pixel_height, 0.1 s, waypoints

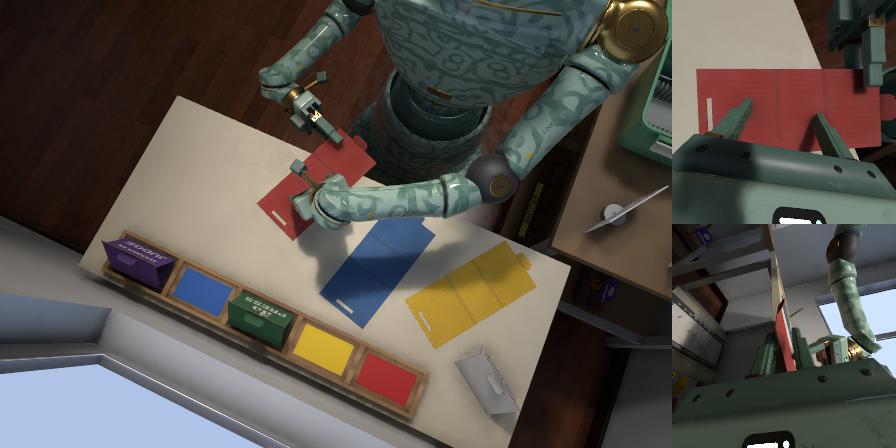R 6 1057 446, 69 0 -72, 0 -100 0, 22. L -49 1045 327, -25 87 43, 86 0 50, 84. Base. Camera 1062, 0 97 23, 100 0 0

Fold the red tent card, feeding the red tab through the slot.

R336140007501500500478 L324175101499500499506 B500501500
